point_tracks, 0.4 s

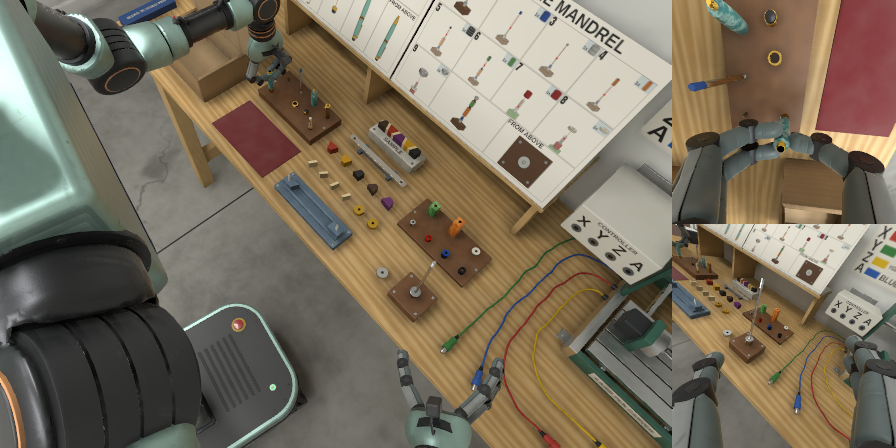R 178 223 716, 32 -61 72, 92 2 -40, 126, tips 0 -75 146, 12 74 147, -12 74 147. L -164 -363 1124, -3 37 93, -74 62 -27, 5, tips 0 12 130, 12 -10 130, -12 -10 131. Base. Camera 927, 4 -44 -90
0: (435.3, 436.2, 0.629)
1: (402.6, 357.6, 0.744)
2: (496.7, 370.7, 0.687)
3: (0.000, -0.075, 0.146)
4: (0.012, 0.074, 0.147)
5: (-0.012, 0.074, 0.147)
10: (263.1, 40.8, 1.013)
11: (264.9, 79.6, 1.121)
12: (272.7, 74.2, 1.128)
13: (0.000, 0.012, 0.130)
14: (0.012, -0.010, 0.130)
15: (-0.012, -0.010, 0.131)
base: (0.000, 0.000, 0.000)

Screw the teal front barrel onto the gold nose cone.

0: (435.2, 436.4, 0.629)
1: (402.5, 357.7, 0.744)
2: (496.7, 370.8, 0.687)
10: (266.1, 41.5, 1.012)
11: (269.1, 80.3, 1.120)
12: (269.6, 73.8, 1.127)
13: (0.000, 0.009, 0.129)
14: (0.012, -0.008, 0.129)
15: (-0.012, -0.008, 0.130)
